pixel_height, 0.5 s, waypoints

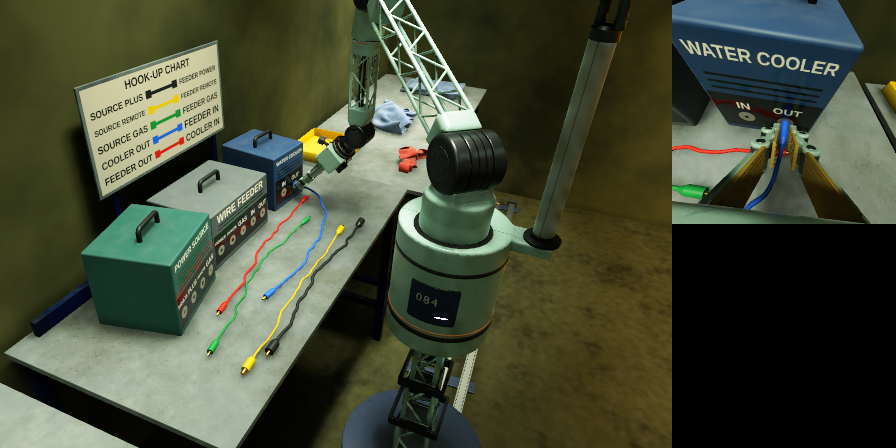R -89 927 1781, -59 75 31, 46 0 89, 16. Base. Camera 1006, 2 53 85, 100 -4 0

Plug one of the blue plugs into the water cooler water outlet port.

R302181079502500502492 B500500501
